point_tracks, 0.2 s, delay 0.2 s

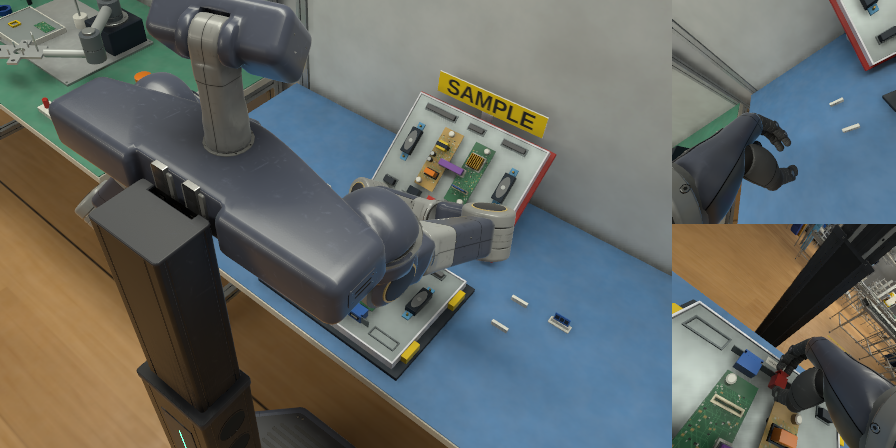R 7 152 1385, -1 69 72, -63 56 -54, 23, tips 15 30 124, 24 68 125, 7 67 125, -10 42 56, -22 42 51. L -215 -173 1567, -1 69 73, -45 65 -61, 30, tips 15 -25 125, 23 -69 125, 7 -69 126, -10 -40 66, -21 -39 59. Base. Camera 1978, 1 -68 -73
0: (339.3, 256.3, 1.298)
1: (344.2, 285.5, 1.397)
2: (332.2, 297.4, 1.373)
3: (0.015, 0.030, 0.124)
4: (0.024, 0.068, 0.125)
5: (0.007, 0.067, 0.125)
6: (-0.010, 0.042, 0.056)
7: (-0.022, 0.042, 0.051)
10: (244.9, 115.4, 1.480)
11: (244.1, 159.9, 1.552)
12: (254.7, 148.5, 1.582)
13: (0.015, -0.025, 0.125)
14: (0.023, -0.069, 0.125)
15: (0.007, -0.069, 0.126)
16: (-0.010, -0.040, 0.066)
17: (-0.021, -0.039, 0.059)
base: (0.000, 0.000, 0.000)

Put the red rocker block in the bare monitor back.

0: (339.2, 259.3, 1.305)
1: (342.0, 290.2, 1.400)
2: (334.2, 297.9, 1.385)
3: (0.016, 0.045, 0.120)
4: (0.023, 0.060, 0.123)
5: (0.006, 0.058, 0.122)
6: (-0.010, 0.042, 0.057)
7: (-0.021, 0.041, 0.051)
10: (244.8, 115.4, 1.480)
11: (244.1, 159.9, 1.552)
12: (254.8, 148.4, 1.582)
